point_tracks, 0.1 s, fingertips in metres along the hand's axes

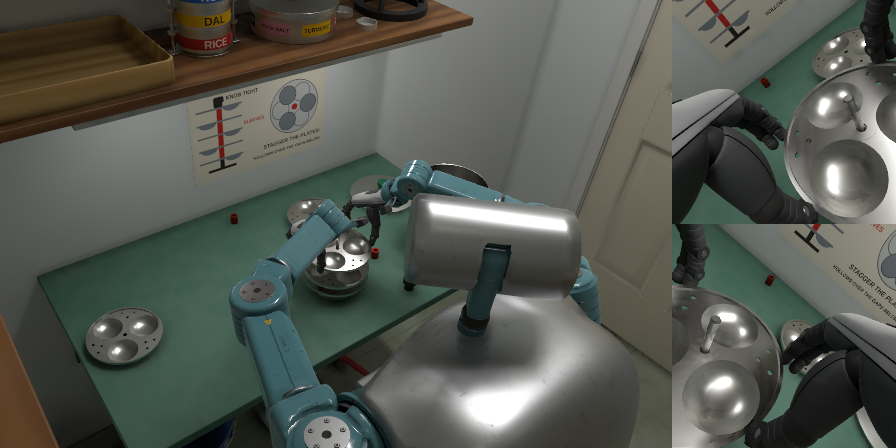R 56 20 1466, -17 83 52, -70 -48 53, 70, tips 15 4 124, 20 89 125, 4 89 125. L -59 76 1384, 5 73 69, 62 52 -59, 69, tips 11 -5 124, 20 -89 125, 4 -89 125. Base. Camera 1042, 6 -78 -62
0: (367.8, 188.7, 1.403)
1: (371.4, 240.4, 1.442)
2: (344.7, 222.4, 1.490)
3 thumb: (0.015, 0.004, 0.124)
4 index: (0.020, 0.089, 0.125)
5 middle: (0.004, 0.089, 0.125)
10: (305.1, 217.9, 1.302)
11: (321.2, 266.9, 1.358)
12: (298.2, 245.6, 1.411)
13 thumb: (0.011, -0.005, 0.124)
14 index: (0.020, -0.089, 0.125)
15 middle: (0.004, -0.089, 0.125)
base: (0.000, 0.000, 0.000)

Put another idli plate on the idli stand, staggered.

0: (366.2, 195.8, 1.413)
1: (369.2, 246.8, 1.453)
2: (343.6, 229.0, 1.499)
3 thumb: (0.022, 0.006, 0.124)
4 index: (0.021, 0.090, 0.125)
10: (306.0, 224.7, 1.314)
11: (321.9, 272.9, 1.371)
12: (299.4, 251.6, 1.423)
13 thumb: (0.015, -0.006, 0.124)
14 index: (0.021, -0.088, 0.125)
15 middle: (0.004, -0.088, 0.125)
